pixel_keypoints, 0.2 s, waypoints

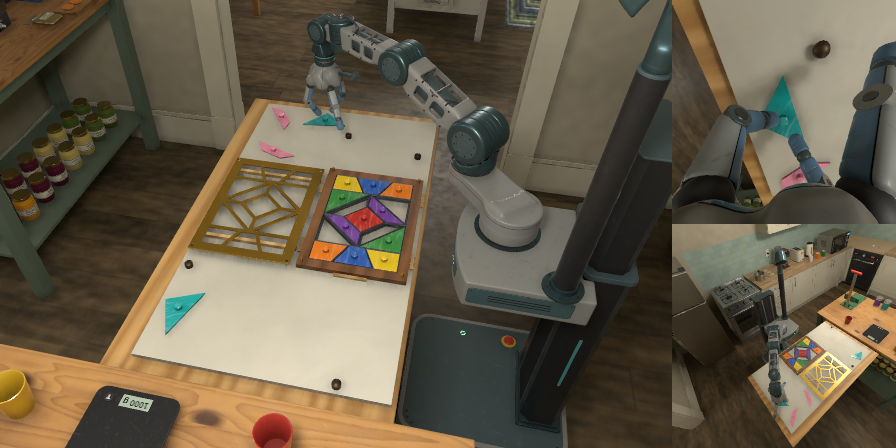R -33 -354 1778, 0 72 70, -93 26 -27, 25, tips 0 -23 158, 124 0 138, 0 22 157, -124 0 138. Base. Camera 1894, 0 -72 -70

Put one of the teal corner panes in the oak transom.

R488283507495332507482337507t500500500i499500500m500500500r500500500 B500500500
